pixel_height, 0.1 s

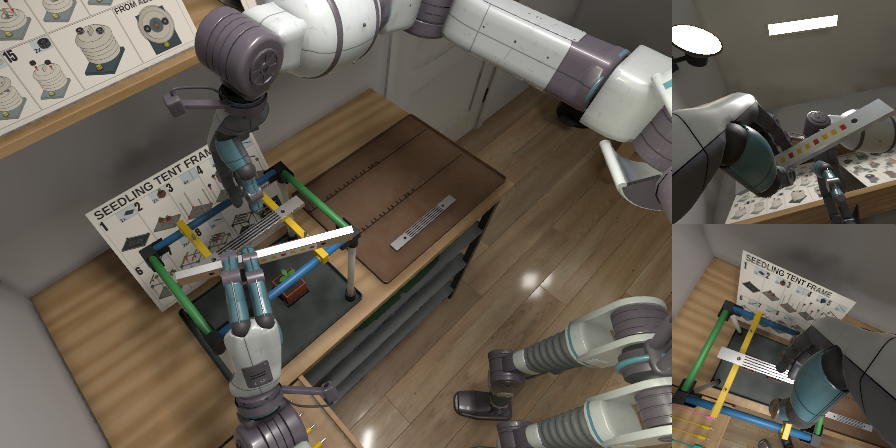R -153 565 443, 21 85 -49, -50 52 69, 40, tips 22 28 153, 34 88 154, 9 88 154. L -135 525 292, -28 -17 95, -5 99 16, 19, tips 21 -39 153, 33 -79 155, 9 -79 154. Base. Camera 1003, -1 82 57, 100 1 0

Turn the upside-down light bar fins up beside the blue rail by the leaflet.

R250193453484504491501t500500500 L242265478500500500485t505465486i498520493m499517492 B500500500
